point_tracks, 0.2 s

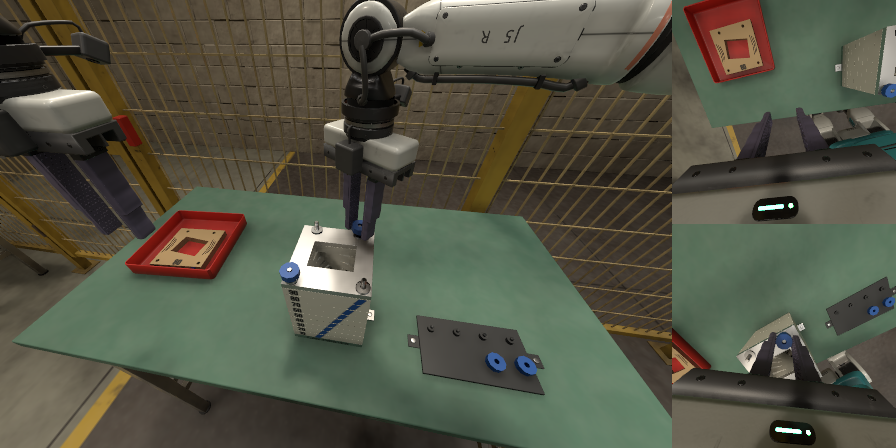R 42 4 401, 0 76 65, 68 48 -56, 29. L -300 2 319, 0 76 65, 99 11 -12, 46. Base. Head 1 41. Camera 472, 0 -76 -65
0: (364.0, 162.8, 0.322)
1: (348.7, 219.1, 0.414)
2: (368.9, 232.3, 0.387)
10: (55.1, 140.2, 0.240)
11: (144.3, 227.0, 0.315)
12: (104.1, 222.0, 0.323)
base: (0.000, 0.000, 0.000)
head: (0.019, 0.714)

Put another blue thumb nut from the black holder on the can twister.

0: (363.4, 162.5, 0.323)
1: (355.0, 219.0, 0.414)
2: (361.0, 231.5, 0.388)
10: (55.0, 140.5, 0.241)
11: (144.2, 227.1, 0.315)
12: (104.0, 222.2, 0.323)
